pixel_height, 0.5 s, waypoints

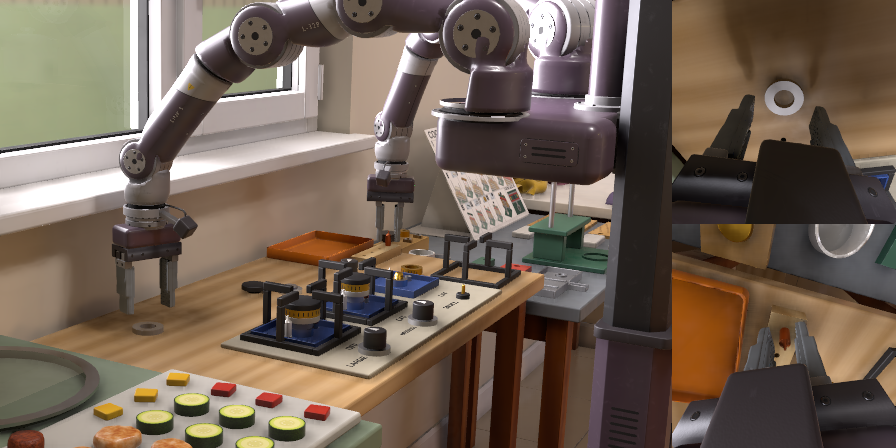R 123 472 2156, 0 100 -1, 100 0 -5, 25. L -277 466 1594, 1 100 -1, 77 0 64, 62. Base. Camera 514, 1 21 98, 100 -3 0

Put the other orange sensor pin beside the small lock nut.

R387236039501500500500 L147301048 B500500500
